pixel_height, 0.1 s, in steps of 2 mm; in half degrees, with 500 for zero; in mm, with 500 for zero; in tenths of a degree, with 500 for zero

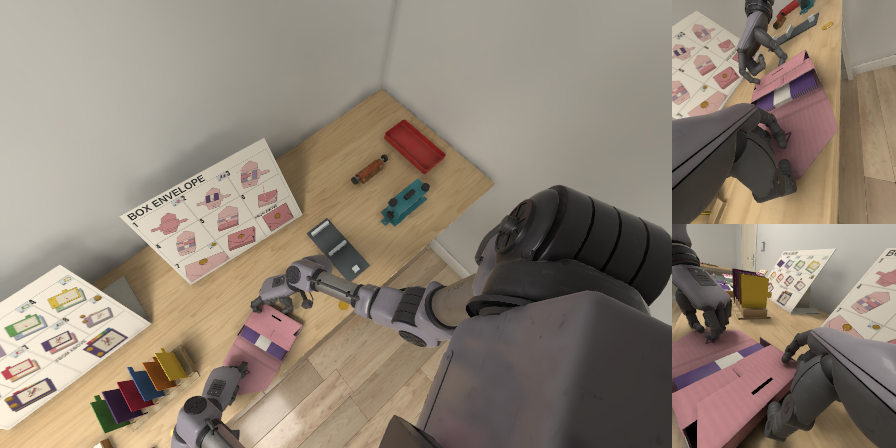R -192 946 106, -18 88 -44, -98 -16 8, 37, tips 15 11 115, 24 83 116, 5 43 74, -11 40 66, -27 38 59. L -276 970 -86, 0 100 -3, -18 -3 -98, 6, tips 16 -32 106, 22 -62 108, 5 -43 73, -11 -40 65, -27 -38 58. Base. Camera 1768, 0 93 38, 100 0 0

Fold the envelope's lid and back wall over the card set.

R272310409500500499499t502500500i500498500m500500499r500500500l500500500 L238380400504500500523t499520504i501489502m500500501r500500501l500500501 B500500500
